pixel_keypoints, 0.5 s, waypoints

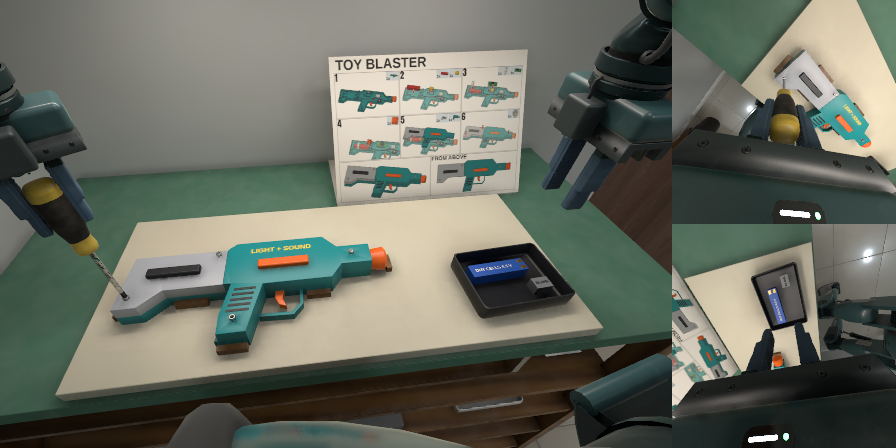R 279 -43 395, 0 73 68, 13 68 -72, 30. L -304 -8 358, 0 73 68, 77 -44 46, 29. Base. Head -19 43. Camera 460, 0 -73 -68

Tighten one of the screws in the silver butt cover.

R784299501 L150337508234494467221487546 B500500500
